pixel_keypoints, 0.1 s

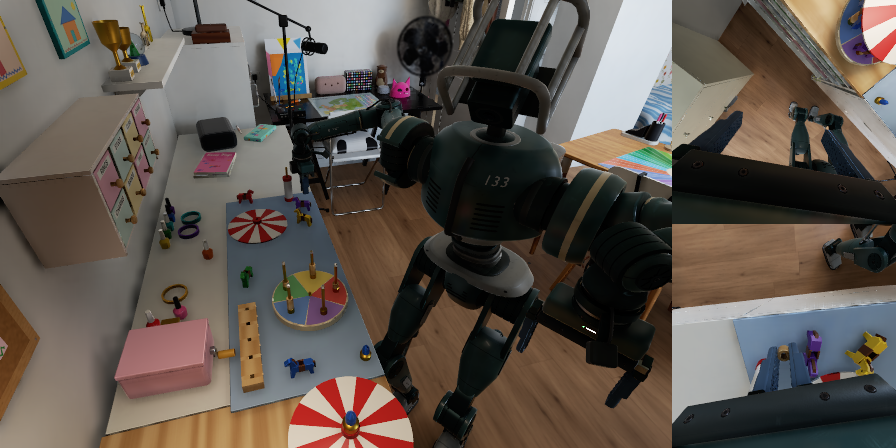R -114 -127 1349, 1 82 58, 36 53 -76, 15. L 329 206 528, 1 82 58, -70 -41 58, 110. Base. Camera 744, -1 -82 -58

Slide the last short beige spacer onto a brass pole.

R466397474467441471468445480 L761628500 B500500500
